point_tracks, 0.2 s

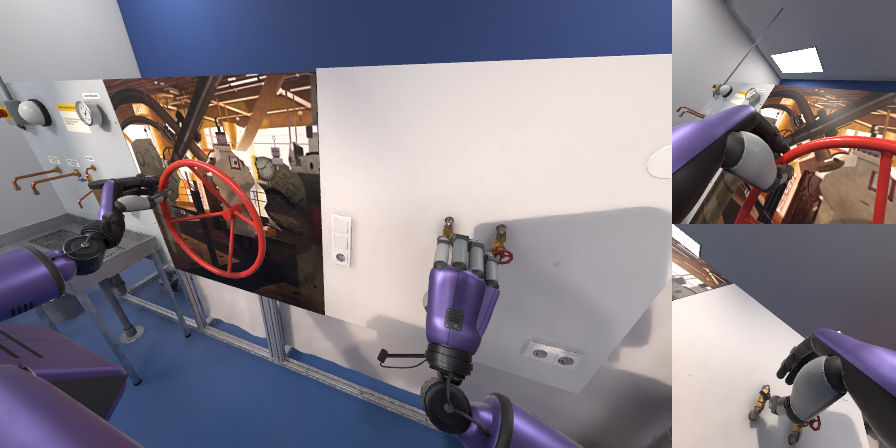R 296 85 673, 37 -43 82, -1 -89 -46, 43, tips 26 47 217, 37 116 219, 7 116 219, -22 117 213, -48 121 191. L -638 -133 923, 47 -33 81, 73 67 -15, 7, tips 23 -66 216, 37 -100 219, 7 -100 218, -21 -99 213, -48 -101 191. Camera 1557, 0 -88 -47
0: (443.8, 282.1, 0.574)
1: (441.9, 263.5, 0.687)
2: (446.5, 244.5, 0.658)
3: (0.026, 0.047, 0.217)
4: (0.037, 0.116, 0.219)
5: (0.007, 0.116, 0.219)
6: (-0.022, 0.117, 0.213)
7: (-0.048, 0.121, 0.191)
10: (126.0, 195.1, 0.825)
11: (165.7, 189.7, 0.921)
12: (161.1, 184.9, 0.925)
13: (0.023, -0.066, 0.216)
14: (0.037, -0.100, 0.219)
15: (0.007, -0.100, 0.218)
16: (-0.021, -0.099, 0.213)
17: (-0.048, -0.101, 0.191)

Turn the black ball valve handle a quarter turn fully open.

0: (444.5, 282.4, 0.572)
1: (442.5, 263.6, 0.685)
2: (447.1, 244.6, 0.656)
4: (0.037, 0.115, 0.219)
5: (0.007, 0.115, 0.219)
10: (122.2, 193.0, 0.813)
11: (162.0, 186.6, 0.909)
12: (158.5, 183.0, 0.912)
13: (0.030, -0.096, 0.205)
14: (0.036, -0.082, 0.212)
15: (0.007, -0.093, 0.215)
16: (-0.021, -0.097, 0.212)
17: (-0.048, -0.100, 0.191)
